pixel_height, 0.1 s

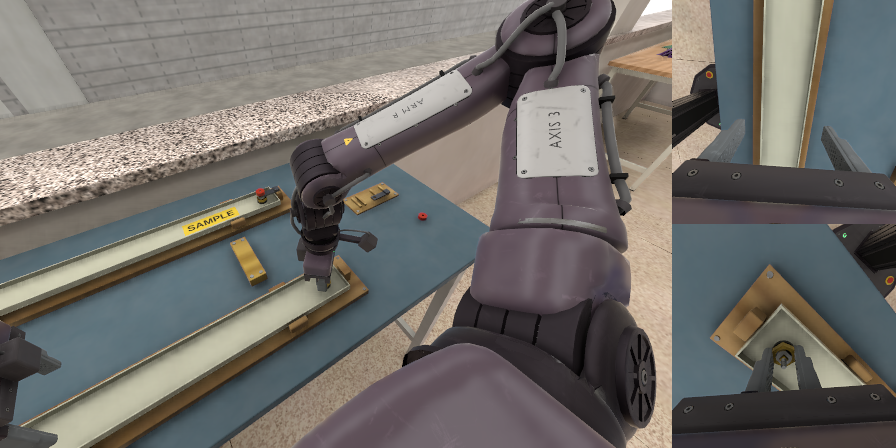R -26 494 329, 0 100 0, -13 0 -99, 24. L -380 411 87, 0 100 0, -56 0 83, 92. Base. Camera 524, 0 70 71, 100 0 0

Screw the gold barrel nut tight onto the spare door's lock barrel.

R323282021500512501476 L043399113 B500500500
